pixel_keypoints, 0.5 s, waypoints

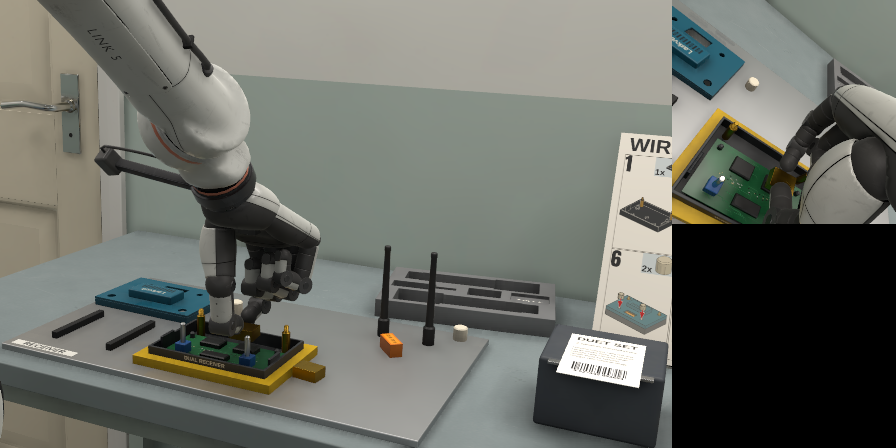R -105 122 961, -3 97 22, 41 -19 89, 6, tips 24 47 155, 26 84 157, 9 64 89, -14 60 80, -31 59 72. Base. Camera 396, 4 -97 -24

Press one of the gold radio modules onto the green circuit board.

R410516501404670504412662499t501513494i502488494m500500500r500500500l501500500 B500500500
